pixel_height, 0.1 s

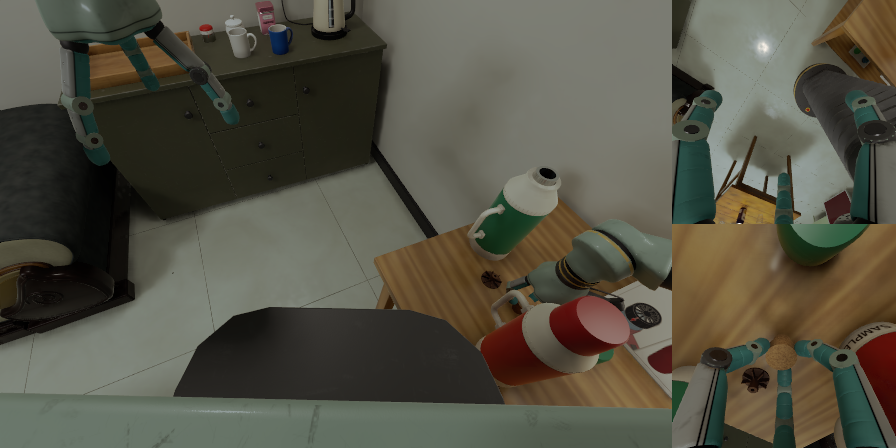R 416 616 217, 0 100 0, -84 0 -54, 32, tips 0 -27 148, 19 11 147, -19 12 148. L -209 205 305, 0 100 0, 100 0 -2, 142, tips 0 82 147, 71 -41 147, -71 -41 147. Base. Camera 655, 0 82 57, 100 0 0

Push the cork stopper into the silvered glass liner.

R525303038500500500482t500524486i469482476m531481476 L160112450 B500500500
